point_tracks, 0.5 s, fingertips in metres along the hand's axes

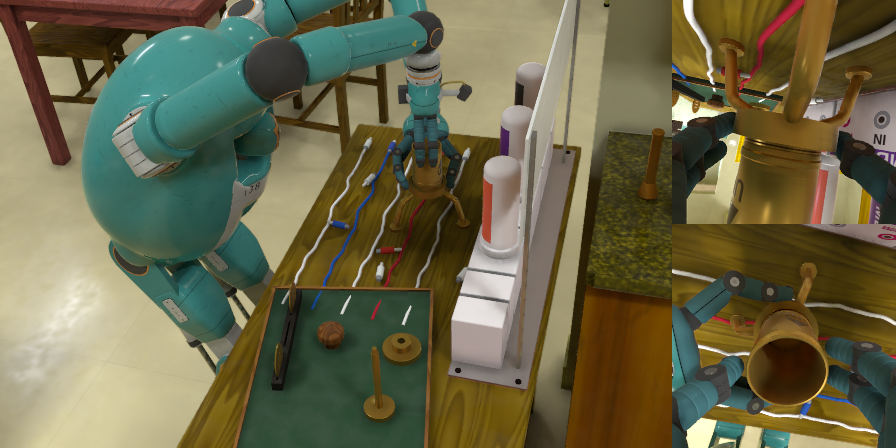R 168 -141 1588, 9 78 62, -5 63 -78, 59, tips 0 -39 145, 12 38 147, -12 37 146. L 175 -86 1633, -1 91 -42, 100 3 4, 71, tips 0 42 147, 12 -40 149, -12 -51 147. Base. Camera 1046, -9 -78 -62
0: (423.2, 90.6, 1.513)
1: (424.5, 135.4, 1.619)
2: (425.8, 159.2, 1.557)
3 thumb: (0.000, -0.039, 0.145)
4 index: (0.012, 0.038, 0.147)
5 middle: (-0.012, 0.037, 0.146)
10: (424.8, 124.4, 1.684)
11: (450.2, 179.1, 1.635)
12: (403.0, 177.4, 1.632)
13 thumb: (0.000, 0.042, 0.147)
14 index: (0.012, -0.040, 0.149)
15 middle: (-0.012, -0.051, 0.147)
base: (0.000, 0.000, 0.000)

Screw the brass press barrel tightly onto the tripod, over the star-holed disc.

0: (424.1, 91.0, 1.511)
1: (406.0, 141.9, 1.606)
2: (445.8, 152.9, 1.566)
3 thumb: (0.000, -0.041, 0.145)
4 index: (0.012, 0.040, 0.146)
5 middle: (-0.012, 0.040, 0.147)
10: (424.8, 124.4, 1.684)
11: (446.5, 179.0, 1.635)
12: (406.7, 177.6, 1.632)
13 thumb: (0.000, 0.026, 0.145)
14 index: (0.012, -0.016, 0.145)
